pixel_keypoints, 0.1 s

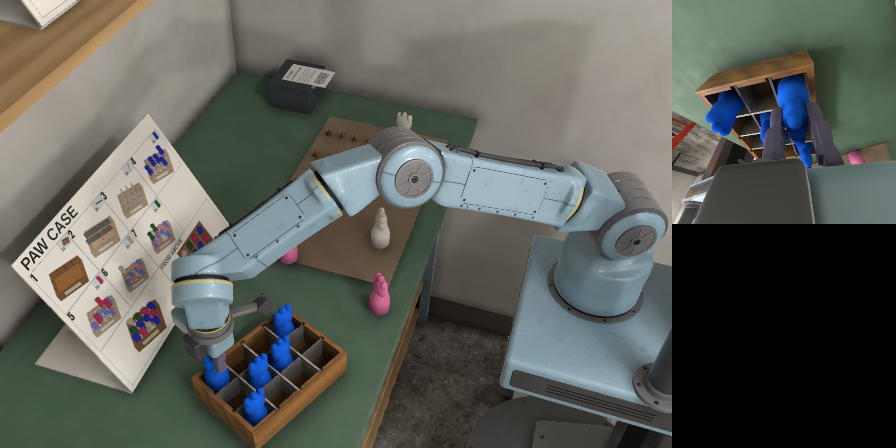R -187 221 1172, 0 72 69, -72 -48 50, 23. Base. Camera 1866, 1 -73 -68

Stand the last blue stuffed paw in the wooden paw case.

R375647512390727513375706510 B500500500
